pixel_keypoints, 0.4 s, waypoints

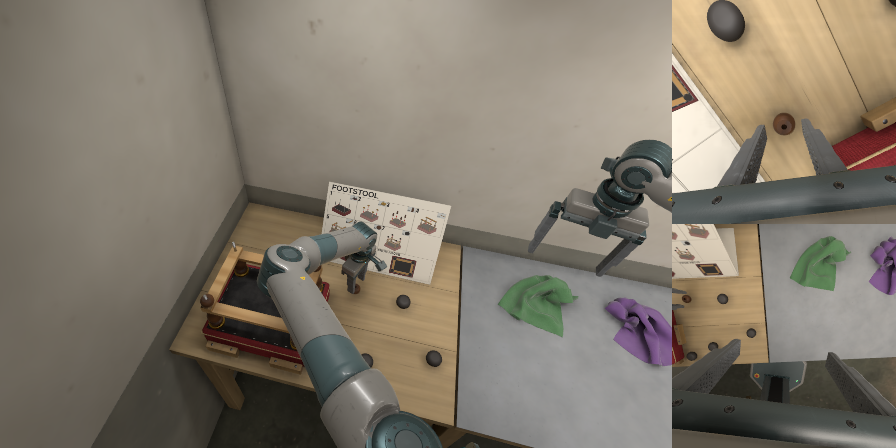R 500 72 819, -2 65 76, 91 34 -26, 128. L 70 203 1299, -2 64 76, -59 61 -53, 53. Base. Camera 1176, 3 -64 -76

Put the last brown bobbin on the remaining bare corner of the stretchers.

R758495500 L521566522513606521524584520 B500500500
